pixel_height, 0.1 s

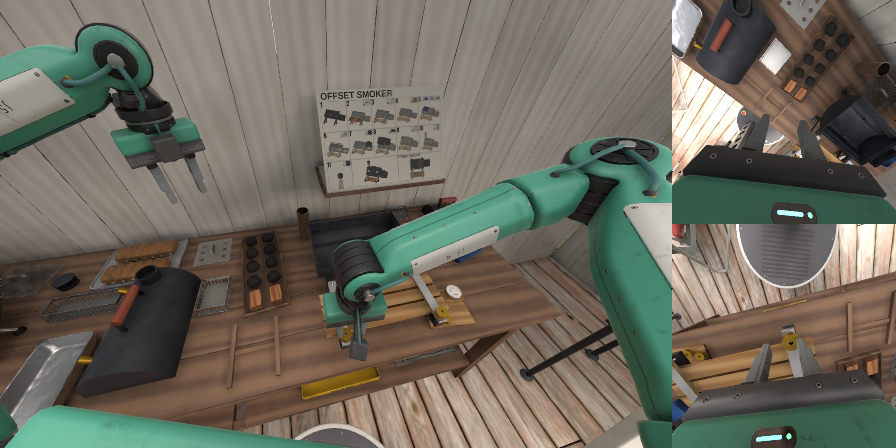R 33 489 214, -1 100 0, -99 -1 -16, 38. L -291 239 371, 0 100 0, 72 1 69, 42. Base. Head 6 41. Camera 676, 0 66 75, 100 0 0

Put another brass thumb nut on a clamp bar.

R370319197500521500501 L186190437500500500500 B500500500 E500500
